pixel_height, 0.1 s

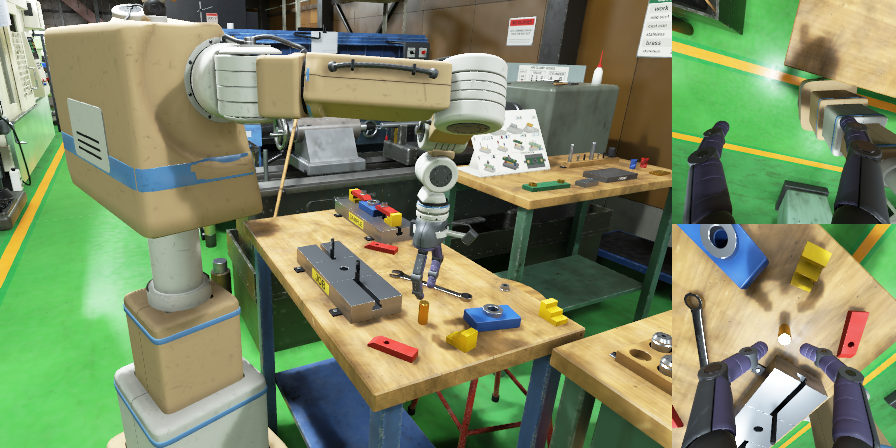R 184 438 820, 0 100 0, -55 0 -84, 37, tips 0 -27 146, 0 26 146. L -343 279 1365, 0 100 0, 67 0 -75, 126, tips 0 75 146, 0 -74 147. Base. Camera 520, 0 35 94, 100 -1 0

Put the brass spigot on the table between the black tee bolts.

R423297056t500500500 L218148241 B500500500
